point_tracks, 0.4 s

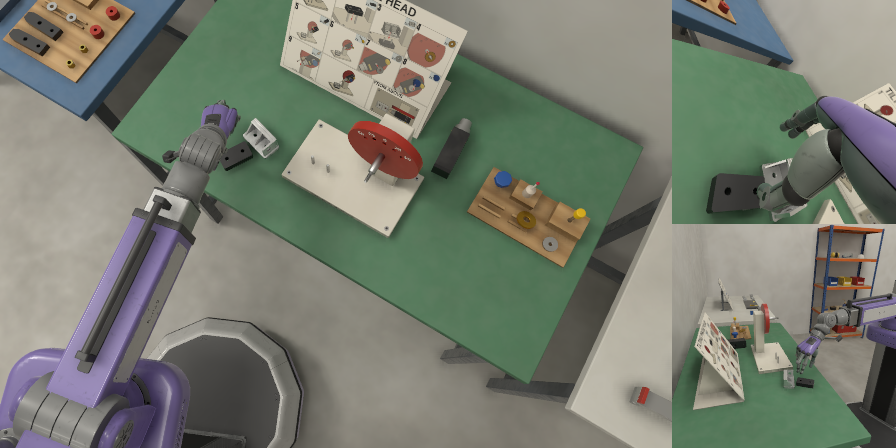R -268 -221 1205, 9 13 99, -5 -99 13, 71, tips 15 5 122, 24 91 123, 6 91 123, -9 32 79, -18 32 70. Base. Camera 1201, -1 -27 -96
0: (204.9, 113.2, 1.087)
1: (222.7, 149.0, 1.199)
2: (221.7, 111.9, 1.211)
3: (0.015, 0.005, 0.122)
4: (0.024, 0.091, 0.123)
5: (0.006, 0.091, 0.123)
6: (-0.009, 0.032, 0.079)
7: (-0.018, 0.032, 0.070)
base: (0.000, 0.000, 0.000)

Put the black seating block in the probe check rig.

0: (206.4, 122.4, 1.108)
1: (231.3, 157.1, 1.216)
2: (219.6, 123.8, 1.235)
3: (0.015, 0.004, 0.122)
4: (0.024, 0.091, 0.122)
6: (-0.009, 0.032, 0.078)
7: (-0.018, 0.032, 0.071)
